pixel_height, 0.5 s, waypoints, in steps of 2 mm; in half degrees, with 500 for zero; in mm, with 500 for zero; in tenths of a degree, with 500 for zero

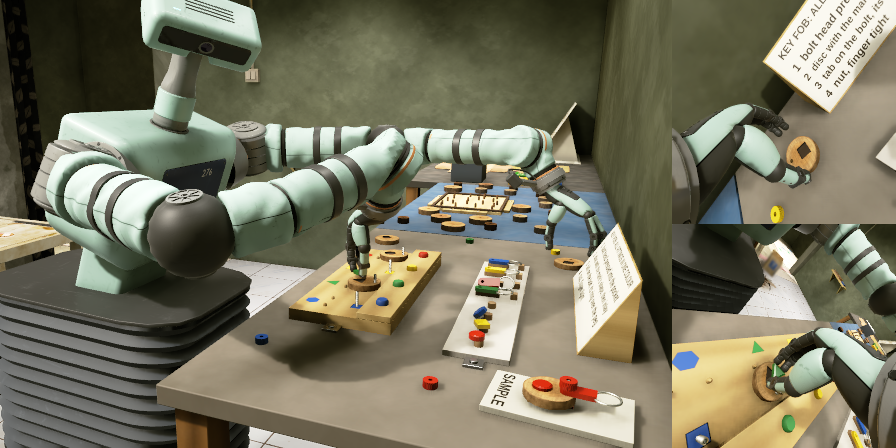R 39 270 852, 0 100 0, -20 0 98, 17, tips 12 24 105, 20 54 105, 5 53 105. L 434 280 1013, 0 100 0, -84 0 54, 61, tips 12 -3 104, 20 -76 105, 5 -76 105. Base. Camera 1118, 0 23 97, 100 -1 0

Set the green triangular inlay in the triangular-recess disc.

R358269422499499500496t500502500i500499500m500499499 L570246419500500500501t500500500i500500500m500500500 B500500500
